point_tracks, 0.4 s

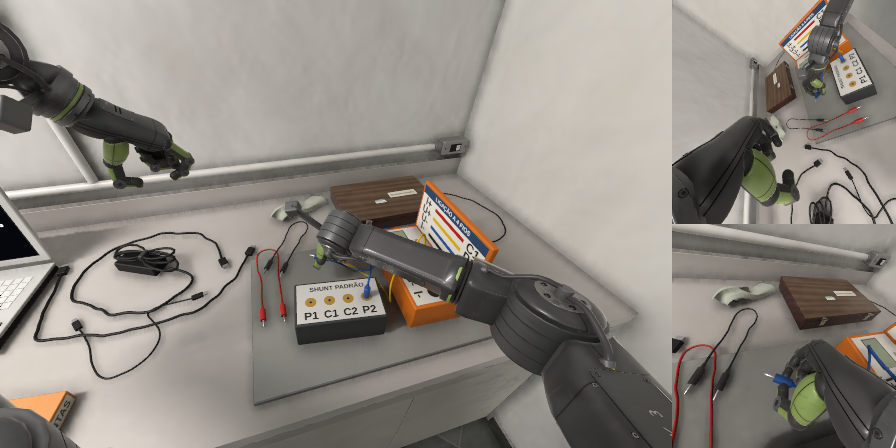R -36 93 657, -37 70 61, 39 -48 79, 1, tips 18 35 105, 19 56 107, 7 44 64, -10 41 57, -22 41 52. L -299 -68 449, -15 68 72, -84 29 -45, 23, tips 17 -20 107, 17 -73 108, 6 -44 74, -10 -41 66, -22 -39 60. Base. Camera 1440, 0 -78 -63
0: (338.5, 227.1, 0.583)
1: (318.4, 263.3, 0.649)
2: (322.1, 258.3, 0.665)
3: (0.018, 0.035, 0.105)
4: (0.019, 0.056, 0.107)
5: (0.007, 0.044, 0.064)
6: (-0.010, 0.041, 0.057)
7: (-0.022, 0.041, 0.052)
10: (129.3, 113.4, 0.363)
11: (143.0, 185.7, 0.440)
12: (172.3, 180.0, 0.459)
13: (0.017, -0.020, 0.107)
14: (0.017, -0.073, 0.108)
15: (0.006, -0.044, 0.074)
16: (-0.010, -0.041, 0.066)
17: (-0.022, -0.039, 0.060)
base: (0.000, 0.000, 0.000)

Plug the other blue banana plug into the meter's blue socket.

0: (362.0, 215.0, 0.553)
1: (322.1, 244.9, 0.606)
2: (327.3, 243.7, 0.622)
3: (0.020, 0.046, 0.100)
4: (0.021, 0.045, 0.101)
5: (0.007, 0.046, 0.062)
6: (-0.010, 0.043, 0.056)
7: (-0.022, 0.042, 0.051)
10: (129.9, 113.4, 0.363)
11: (143.4, 185.7, 0.440)
12: (172.6, 180.0, 0.459)
13: (0.016, -0.020, 0.107)
16: (-0.010, -0.041, 0.065)
17: (-0.021, -0.039, 0.060)
